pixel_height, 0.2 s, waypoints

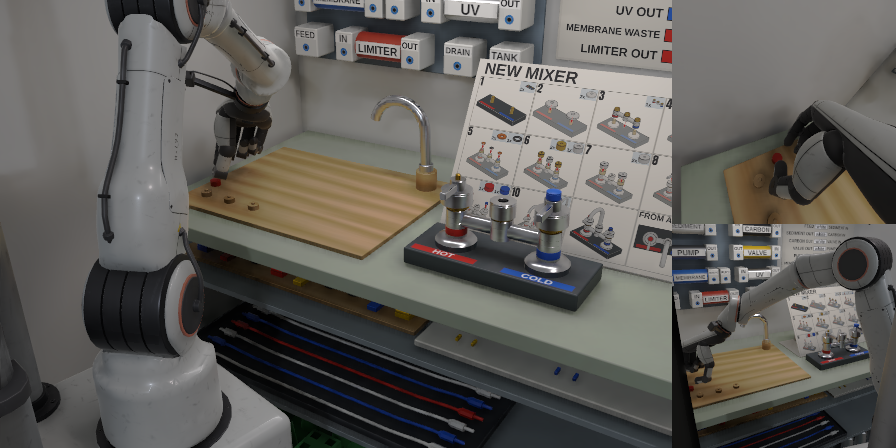R -255 553 1405, -31 95 -4, -12 1 99, 17, tips 24 39 155, 24 94 156, 9 62 105, -14 57 93, -30 55 84. Base. Camera 587, -2 43 90, 100 4 0

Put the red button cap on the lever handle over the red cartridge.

R218178020i500500500m500500500r500500500l500500500
